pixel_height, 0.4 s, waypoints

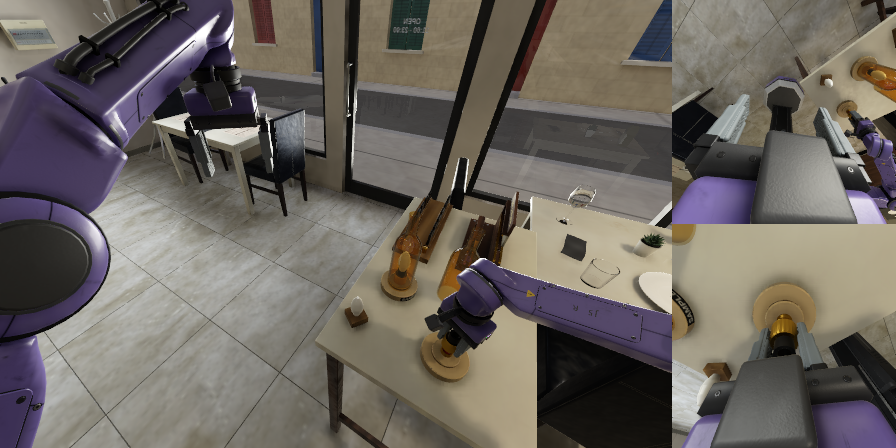R 266 574 286, 0 100 0, 50 0 -87, 37. L -174 201 421, 0 100 0, 99 0 16, 94. Base. Camera 657, 0 62 78, 100 0 0

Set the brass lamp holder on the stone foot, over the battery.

R450343073500500500490 L238165456 B500500500
